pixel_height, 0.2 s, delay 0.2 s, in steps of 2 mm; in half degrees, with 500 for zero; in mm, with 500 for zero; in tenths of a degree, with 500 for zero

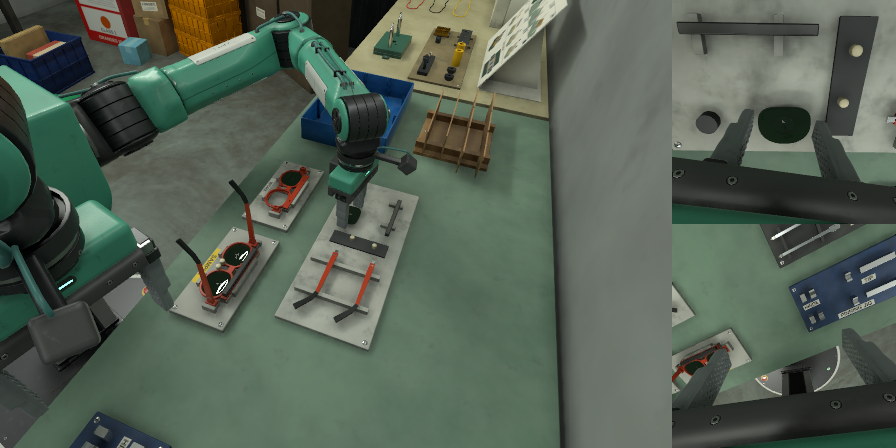R -187 325 159, 0 100 0, -58 0 -81, 110. L 56 534 551, 0 100 0, -50 0 -87, 58. Base. Camera 1343, 4 72 69, 100 -5 0

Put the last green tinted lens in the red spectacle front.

R101343509 L350209407500500500490 B500500500
